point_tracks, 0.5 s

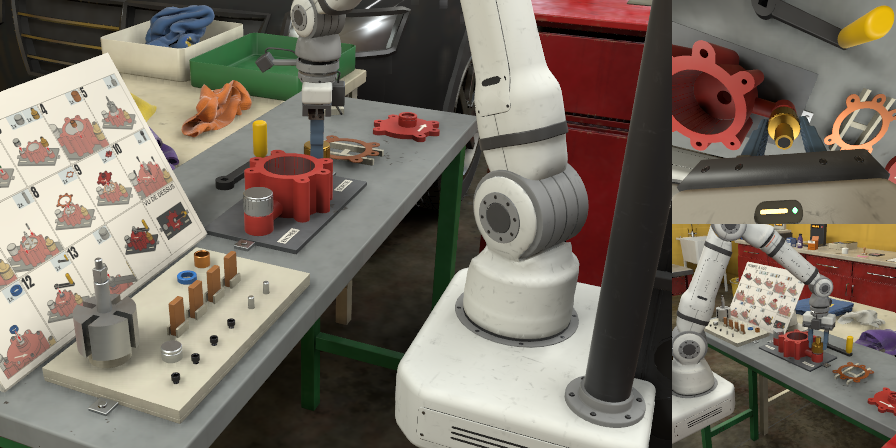R -32 -131 1416, -2 90 44, 0 -44 90, 43. Camera 558, 1 -90 -44
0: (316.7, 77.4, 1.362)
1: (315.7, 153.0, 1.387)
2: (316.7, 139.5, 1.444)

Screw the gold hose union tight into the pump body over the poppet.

0: (317.0, 78.0, 1.363)
1: (301.6, 148.8, 1.406)
2: (330.6, 144.7, 1.426)
